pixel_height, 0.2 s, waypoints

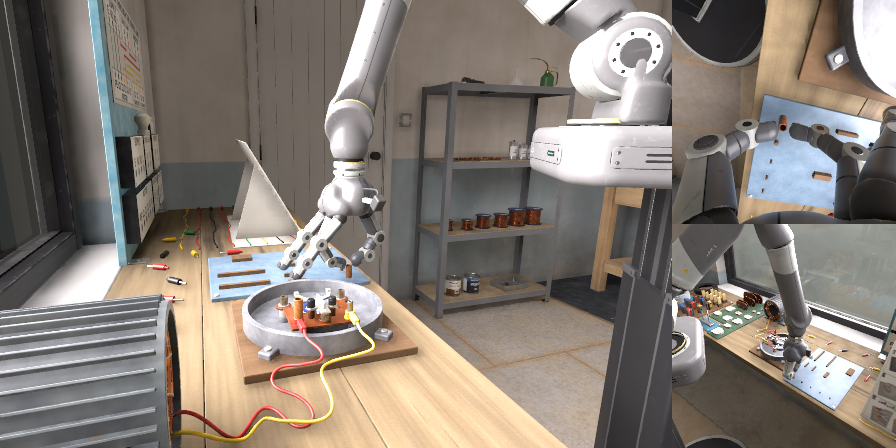R 26 259 780, 0 100 0, -87 0 -48, 13, tips 0 -19 158, 30 124 157, 0 17 161, -30 125 157. Base. Camera 286, 0 22 98, 100 0 0

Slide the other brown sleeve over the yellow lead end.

R348264027500500500494t500505499i500500501m500495499r500500500 B500500500
